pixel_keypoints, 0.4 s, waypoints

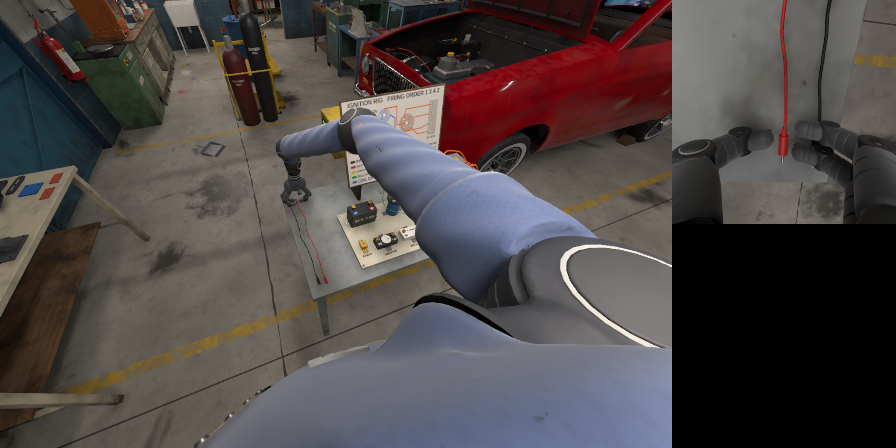R -213 -117 1228, -6 62 78, -93 25 -27, 22, tips 0 -23 159, 15 22 160, -15 20 158. Base. Camera 1722, 0 -61 -79

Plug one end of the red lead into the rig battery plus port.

R459443503463467501459469505t500505500i500496500m500498503 B500500500
